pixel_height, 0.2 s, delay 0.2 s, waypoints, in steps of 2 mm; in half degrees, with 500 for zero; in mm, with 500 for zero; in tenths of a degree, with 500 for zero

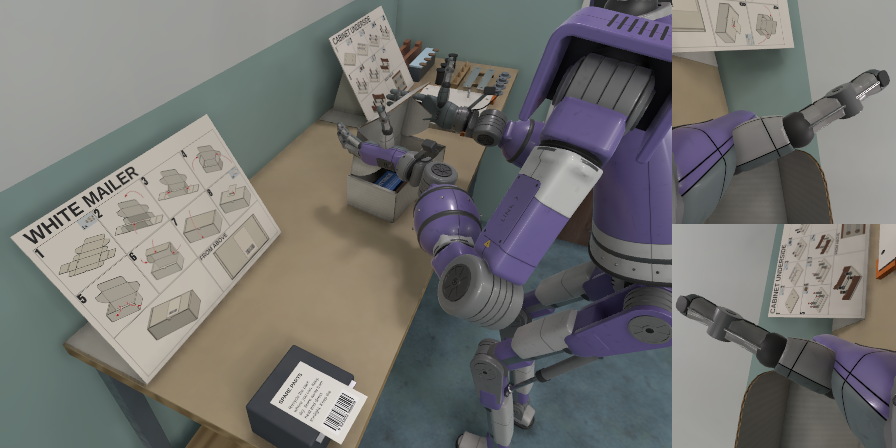R 164 440 1029, -91 -35 -21, -31 25 92, 76, tips 123 19 41, 19 103 125, 4 116 124, -13 116 118. L 74 440 903, -11 -36 93, 97 -26 2, 81, tips 123 -20 41, 21 -115 120, 4 -117 124, -15 -113 119. Base. Camera 1455, 0 63 77, 100 1 0

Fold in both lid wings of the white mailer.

R403096507499502501499t500501500i500500500m500499500r499496502 L371119507500500500501t500499501i500500500m500500500r500500500 B500500500
